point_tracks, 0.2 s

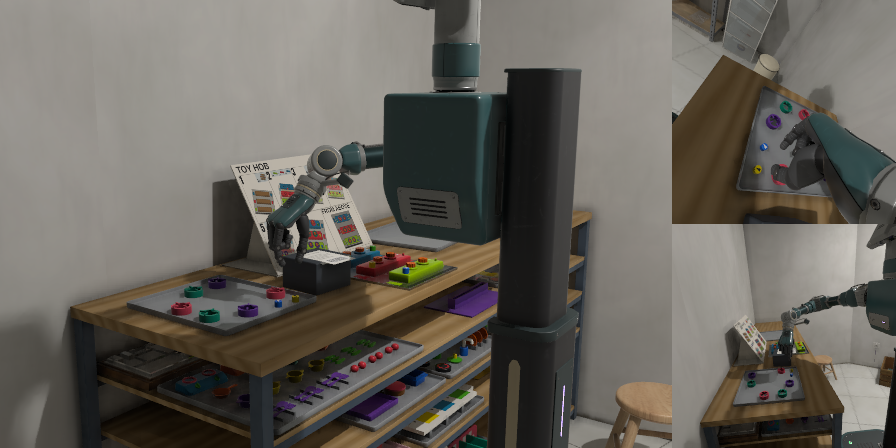R -98 74 1578, 2 98 20, -81 13 -58, 14, tips 15 26 125, 15 68 126, 6 43 74, -10 40 66, -21 39 59. Base. Camera 484, 0 -98 -20
0: (287.6, 202.3, 1.554)
1: (296.0, 256.6, 1.588)
2: (282.4, 259.1, 1.568)
3: (0.015, 0.026, 0.125)
4: (0.015, 0.068, 0.126)
5: (0.006, 0.043, 0.074)
6: (-0.010, 0.040, 0.066)
7: (-0.021, 0.039, 0.059)
base: (0.000, 0.000, 0.000)

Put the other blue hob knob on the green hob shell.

0: (277.1, 219.7, 1.538)
1: (285.3, 274.2, 1.571)
2: (271.5, 276.9, 1.551)
4: (0.015, 0.067, 0.125)
